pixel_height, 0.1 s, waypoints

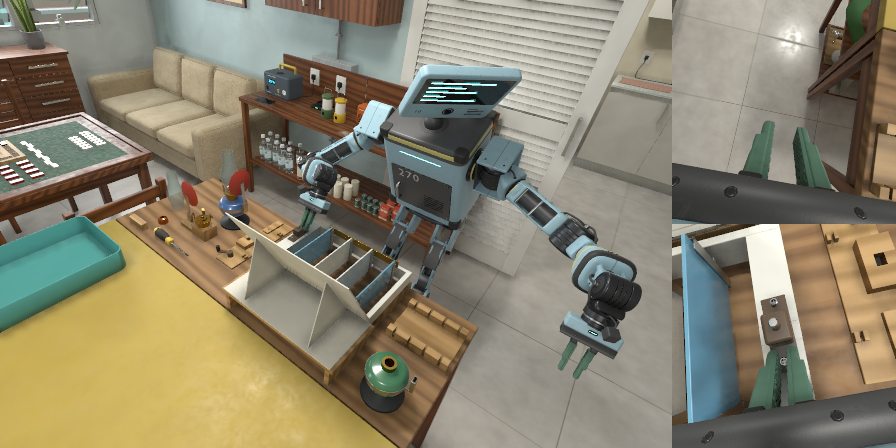R -59 842 1116, -33 84 -43, -80 0 61, 8. L 603 750 499, -28 89 -36, -78 1 63, 22. Base. Camera 942, 4 59 80, 100 -7 0

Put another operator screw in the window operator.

R304226097501500499492 L568368191501501500500 B500499500
